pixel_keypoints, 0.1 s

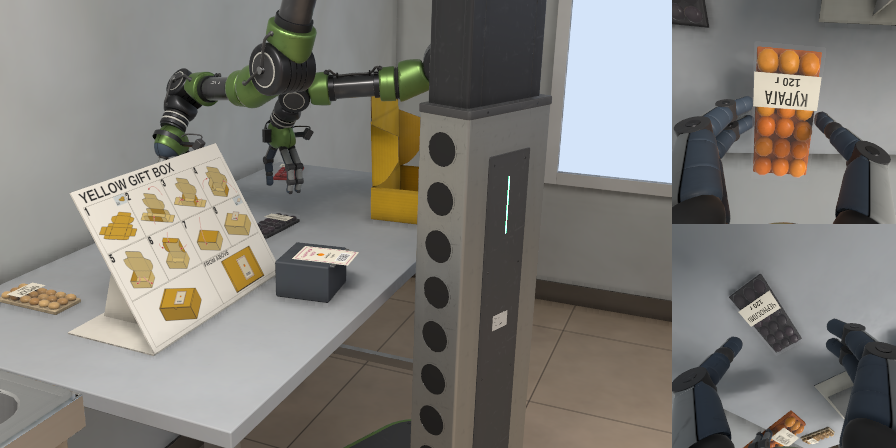R -131 -99 1948, 1 97 23, 57 19 -80, 94, tips 0 -56 146, 12 54 147, -12 55 147. L -365 -73 1842, 2 96 30, -49 27 -83, 65, tips 0 42 145, 12 -40 147, -12 -40 147. Base. Camera 632, 0 -95 -31

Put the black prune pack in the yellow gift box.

R433369494419435496455447507t500500500i500500500m500500500 L341370505336453508354442503t500486498i500512499m500512499
